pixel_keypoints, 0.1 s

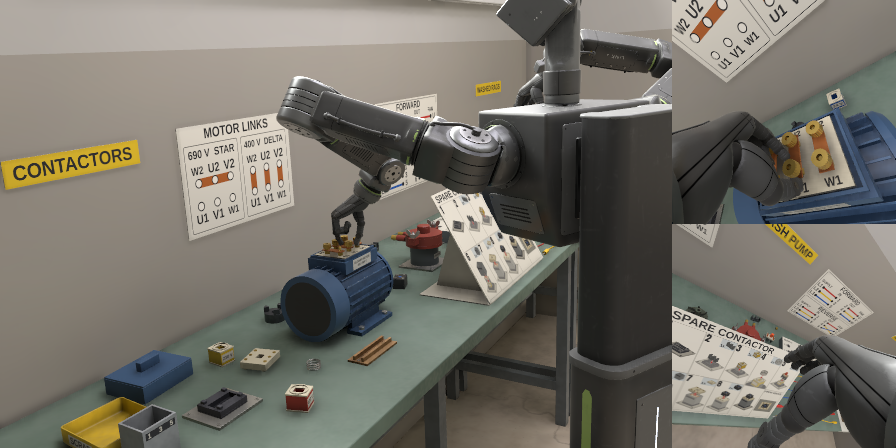R 477 -255 1638, 7 97 23, -50 -17 85, 81, tips 13 -10 103, 18 89 104, 3 90 105, -11 90 102, -24 88 86. L 28 39 1541, 7 97 25, 97 -1 -24, 13, tips 12 -21 104, 13 -57 105, 5 -36 62, -8 -33 55, -18 -33 50. Base. Camera 599, -7 -97 -23

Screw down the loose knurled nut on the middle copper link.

R692269500707345500677343500 L508448500517523501505523500t500495500i500505500m500499500r500500500l500500500 B500500500
